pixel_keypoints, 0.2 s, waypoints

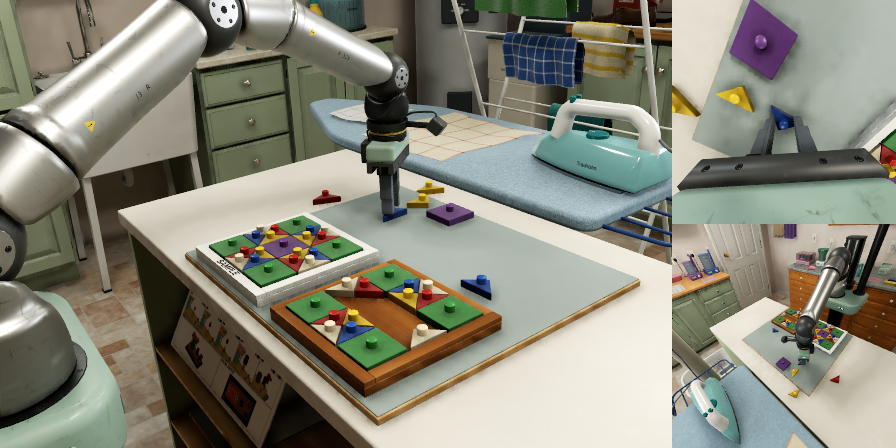R 96 -37 1165, 7 92 40, -33 40 -86, 27. Base. Camera 473, -7 -92 -40

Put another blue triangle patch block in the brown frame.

R550370500555463492552472508 B500500500
